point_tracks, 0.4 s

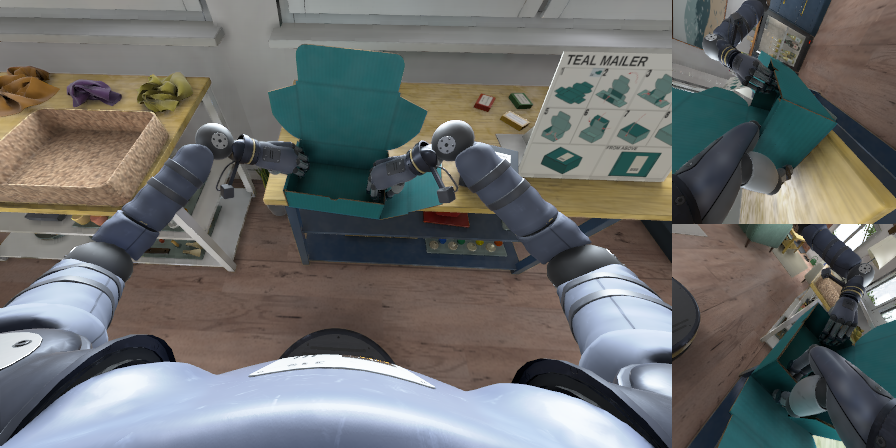R 117 -69 632, 1 37 93, -100 2 0, 0, tips 16 39 124, 21 52 125, 5 50 125, -12 47 121, -27 50 109. L -114 -142 678, 20 5 98, -98 -6 20, 4, tips 14 -41 122, 20 -60 124, 4 -61 125, -12 -63 121, -27 -66 109. Base. Head 3 59. Camera 1288, 0 -52 -85
0: (388.8, 170.7, 0.521)
1: (383.7, 196.7, 0.632)
2: (376.1, 196.9, 0.632)
3: (0.016, 0.039, 0.124)
4: (0.021, 0.052, 0.125)
5: (0.005, 0.050, 0.125)
6: (-0.012, 0.047, 0.121)
7: (-0.027, 0.050, 0.109)
10: (275.4, 159.2, 0.561)
11: (290.3, 172.3, 0.681)
12: (298.4, 172.5, 0.676)
13: (0.014, -0.041, 0.122)
14: (0.020, -0.060, 0.124)
15: (0.004, -0.061, 0.125)
16: (-0.012, -0.063, 0.121)
17: (-0.027, -0.066, 0.109)
base: (0.000, 0.000, 0.000)
head: (0.054, 1.023)

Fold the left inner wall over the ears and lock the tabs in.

0: (388.6, 171.1, 0.522)
1: (383.6, 197.0, 0.634)
2: (375.9, 197.1, 0.634)
3: (0.016, 0.060, 0.115)
4: (0.020, 0.045, 0.122)
5: (0.005, 0.041, 0.120)
6: (-0.011, 0.043, 0.119)
7: (-0.027, 0.049, 0.109)
10: (281.5, 166.6, 0.567)
11: (291.8, 174.8, 0.687)
12: (298.8, 175.1, 0.685)
13: (0.017, -0.054, 0.118)
14: (0.021, -0.057, 0.123)
15: (0.004, -0.055, 0.123)
16: (-0.012, -0.061, 0.121)
17: (-0.028, -0.064, 0.109)
